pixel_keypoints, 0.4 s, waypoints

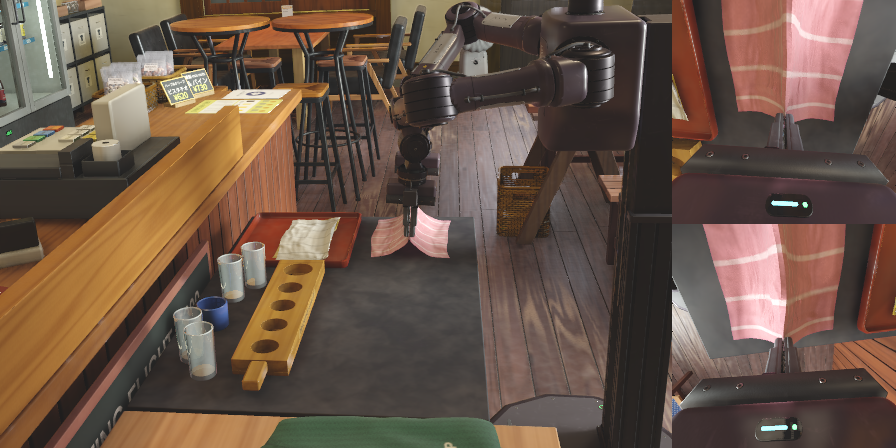R 204 -64 2066, -2 93 36, -99 -7 13, 2. L 171 16 1860, -1 93 37, 99 7 -14, 2. Base. Camera 744, -5 -93 -35

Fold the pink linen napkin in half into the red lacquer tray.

R582348486571415488565412487 L577384484568459486556453485 B500500500
